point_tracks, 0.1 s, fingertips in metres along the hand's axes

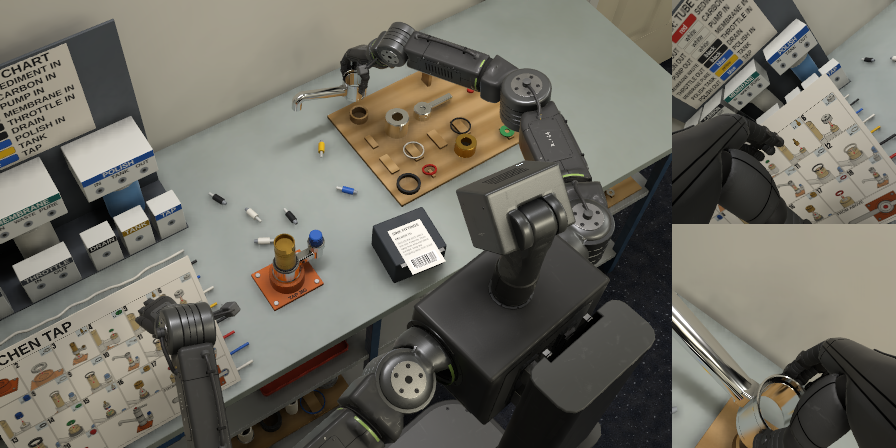R 40 -319 1942, -13 62 77, -55 -70 47, 47, tips 12 9 105, 17 68 105, 3 69 105, -10 63 102, -23 63 92. L -266 178 1434, 0 55 83, 65 64 -42, 81, tips 13 10 103, 18 -89 104, 3 -90 105, -11 -90 102, -24 -88 86. Base. Camera 1597, 1 -55 -83
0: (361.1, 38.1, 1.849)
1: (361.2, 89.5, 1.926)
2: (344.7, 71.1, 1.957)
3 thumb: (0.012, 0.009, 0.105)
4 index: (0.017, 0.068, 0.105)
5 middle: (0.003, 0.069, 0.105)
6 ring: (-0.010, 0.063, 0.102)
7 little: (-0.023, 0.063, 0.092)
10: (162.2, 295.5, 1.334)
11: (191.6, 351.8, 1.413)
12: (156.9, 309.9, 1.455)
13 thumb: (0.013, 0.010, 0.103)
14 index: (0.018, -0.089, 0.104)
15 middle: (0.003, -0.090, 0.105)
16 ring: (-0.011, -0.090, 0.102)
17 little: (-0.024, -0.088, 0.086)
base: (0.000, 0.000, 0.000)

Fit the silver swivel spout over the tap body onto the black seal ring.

0: (344.0, 48.1, 1.792)
1: (343.2, 98.5, 1.873)
2: (329.9, 83.7, 1.897)
3 thumb: (0.016, 0.052, 0.090)
4 index: (0.017, 0.042, 0.099)
5 middle: (0.004, 0.052, 0.101)
6 ring: (-0.009, 0.059, 0.102)
10: (162.0, 295.8, 1.334)
11: (191.5, 352.0, 1.413)
12: (156.8, 310.0, 1.455)
